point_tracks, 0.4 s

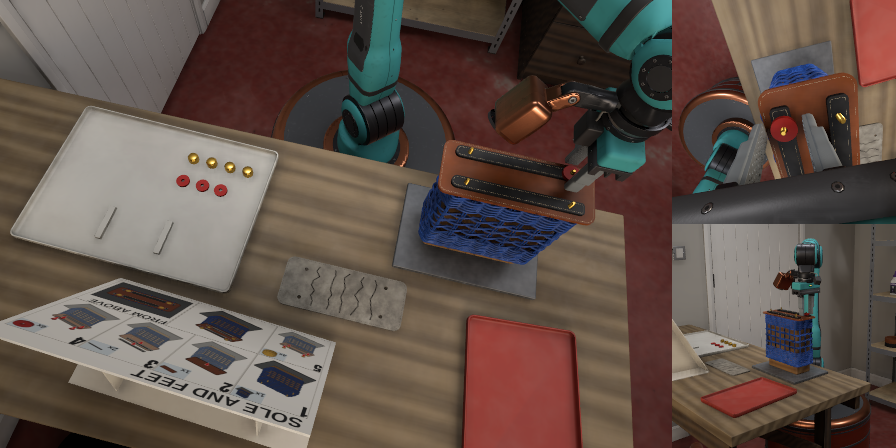R 361 -80 671, -5 40 92, -23 89 -40, 38. Base. Camera 826, 5 -40 -91
0: (625.5, 121.7, 0.561)
1: (574.3, 154.1, 0.683)
2: (573.8, 186.5, 0.659)
base: (0.000, 0.000, 0.000)

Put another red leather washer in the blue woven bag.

0: (629.9, 110.1, 0.544)
1: (576.7, 145.8, 0.665)
2: (576.4, 179.1, 0.641)
